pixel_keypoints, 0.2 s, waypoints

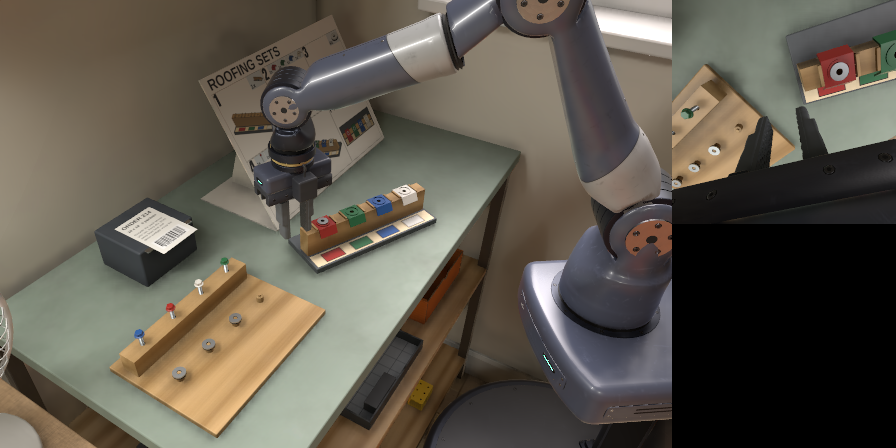R -65 3 926, -1 79 61, 83 -33 44, 28. Base. Camera 672, 1 -79 -61

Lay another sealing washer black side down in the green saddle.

R435430462426534464452518465 B500500500
